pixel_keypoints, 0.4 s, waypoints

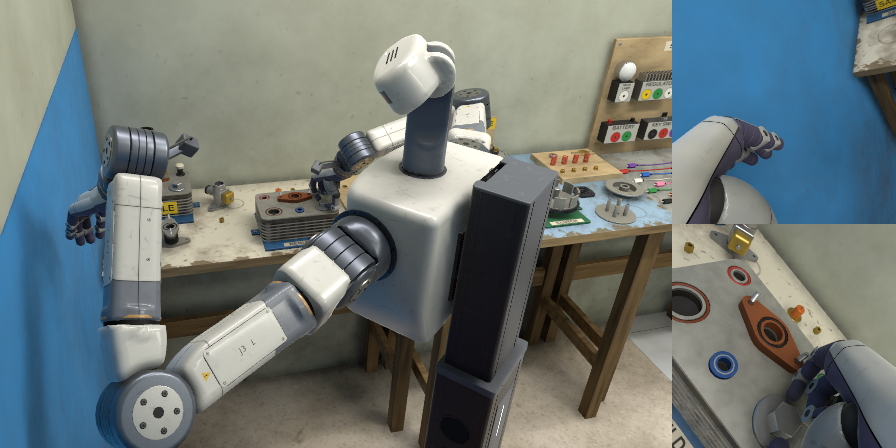R -31 -48 1619, -4 85 52, -59 -44 68, 19, tips 15 23 107, 17 70 107, 7 44 68, -10 41 60, -22 40 54. L -339 35 964, -3 85 52, 79 34 -51, 96, tips 15 12 123, 21 -106 124, 4 -106 125, -13 -107 122, -28 -104 102. Base. Camera 879, 3 -86 -52

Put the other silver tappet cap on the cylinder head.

R488393489490459491484452488t502502500i500499500m500500506r500499506l500499505 B500500500
